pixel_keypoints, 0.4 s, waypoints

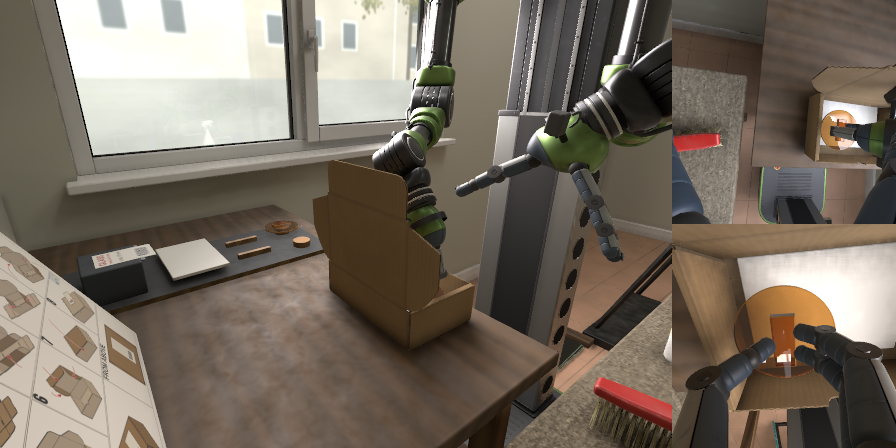R 154 112 684, -1 95 32, -56 -27 79, 17, tips 0 -17 144, 12 17 146, -12 16 146. L 245 1 480, -46 88 11, -57 -39 72, 126, tips 0 103 127, 12 -103 129, -12 -103 129. Base. Camera 410, -2 -94 -34

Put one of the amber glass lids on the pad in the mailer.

R583527517583617527574609510t500511496i500490496m500490496 L731378500t500500500i500500500m500500500 B500500500
